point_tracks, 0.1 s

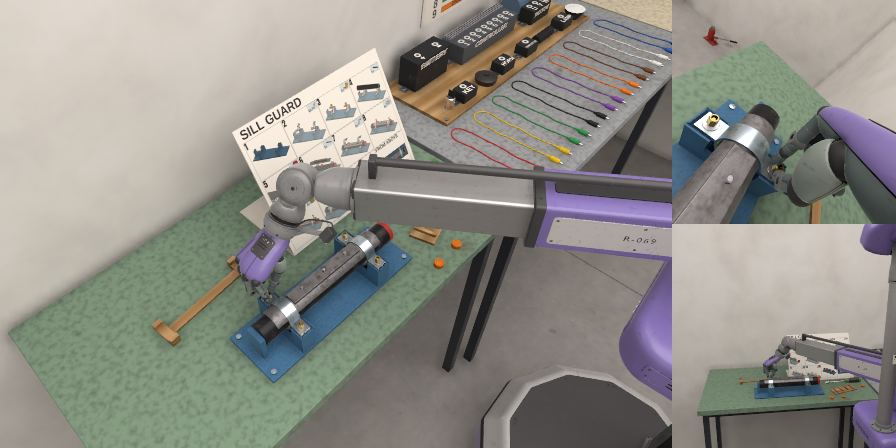R -129 130 1017, 1 65 76, -70 55 -46, 0, tips 11 39 122, 21 57 122, 6 35 81, -8 30 74, -17 32 64. Base. Camera 929, -2 -66 -75
0: (260.0, 253.0, 0.926)
1: (271.5, 288.3, 1.021)
2: (263.5, 294.6, 1.012)
3: (0.011, 0.039, 0.122)
4: (0.021, 0.057, 0.122)
5: (0.006, 0.035, 0.081)
6: (-0.008, 0.030, 0.074)
7: (-0.017, 0.032, 0.064)
base: (0.000, 0.000, 0.000)

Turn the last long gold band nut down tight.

0: (259.9, 252.8, 0.926)
1: (271.5, 288.1, 1.022)
2: (263.5, 294.4, 1.013)
3: (0.018, 0.049, 0.117)
4: (0.018, 0.050, 0.119)
5: (0.006, 0.034, 0.081)
